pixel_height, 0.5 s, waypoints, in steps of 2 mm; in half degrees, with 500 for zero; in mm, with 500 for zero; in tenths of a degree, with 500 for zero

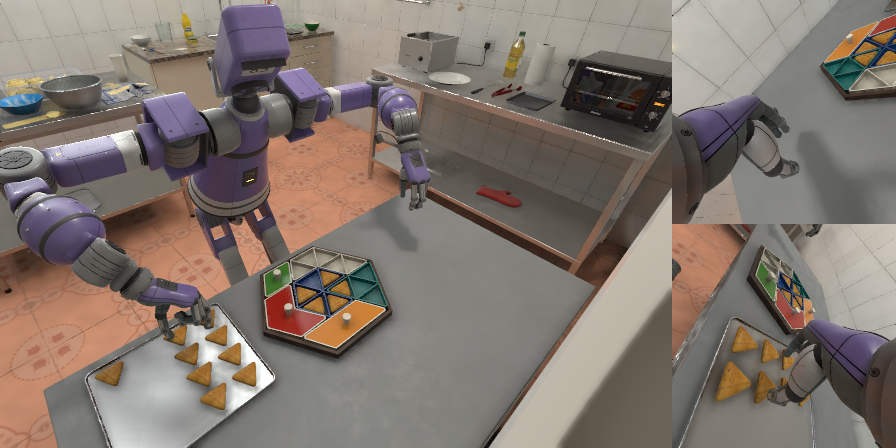R -302 652 459, 11 95 -28, 93 0 36, 39, tips 16 10 124, 15 84 125, 6 43 74, -10 40 66. L 226 595 877, 0 100 0, -36 0 93, 50, tips 15 -15 125, 24 -79 126, 7 -79 125, -10 -40 66. Base. Camera 1602, 1 62 79, 100 -2 0

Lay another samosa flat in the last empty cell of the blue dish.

R103361467507461504499t500500500i500500500m500500499r500500500 L407198504500500500499t500500500i500500500m500500500r500500500 B500500500
